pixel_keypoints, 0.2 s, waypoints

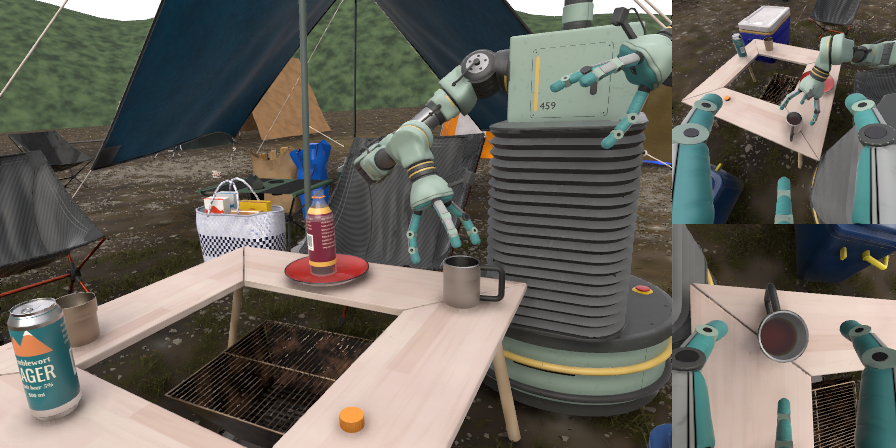R 232 45 952, 29 94 -18, -86 18 -48, 137, tips 0 -76 147, 66 38 147, -66 38 147. L 432 -211 802, -80 55 23, -18 -59 79, 142, tips 0 82 147, 71 -41 147, -71 -41 147. Camera 796, -6 -97 -26

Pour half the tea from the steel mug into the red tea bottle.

R596477494641546493588570496t500502500i496498500m503498500 L811253500719294500776347500
